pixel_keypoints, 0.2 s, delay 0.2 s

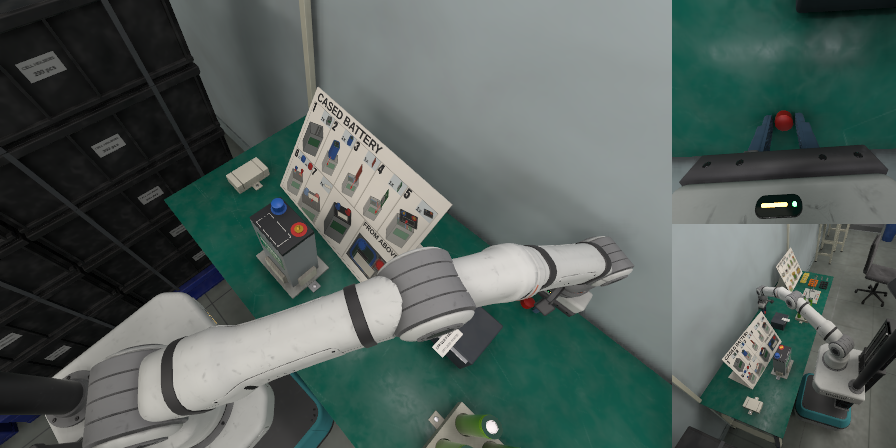R 447 178 730, 0 51 86, -70 -61 37, 32. Base. Camera 1537, 0 -51 -86

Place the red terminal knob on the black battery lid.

R723586498696617507688609491 B500500500
